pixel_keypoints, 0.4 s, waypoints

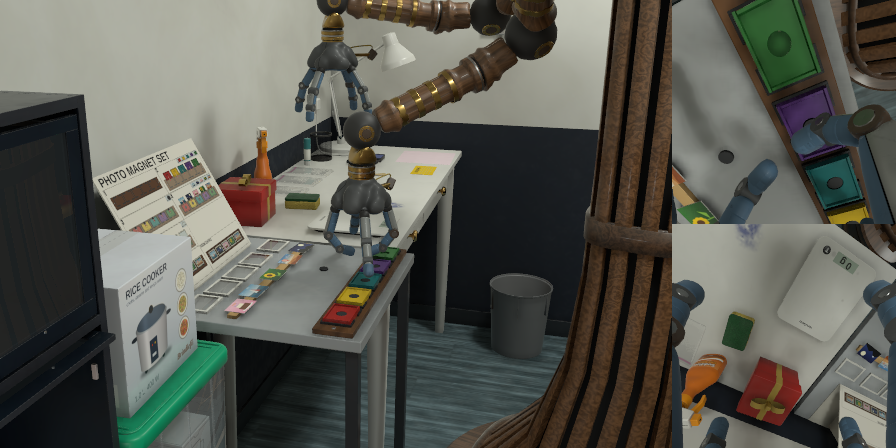R -9 -307 2042, 0 95 30, -53 26 -81, 195, tips 0 -110 179, 109 0 179, 0 109 179, -109 0 179. L 56 69 1715, 0 95 30, 100 -3 8, 26, tips 0 23 163, 142 0 161, 0 -22 162, -140 0 163. Base. Camera 631, 0 -95 -30

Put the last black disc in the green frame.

R496261500 L488475514501549514477550513t500501500i504500497m500499500r494500495 B500500500
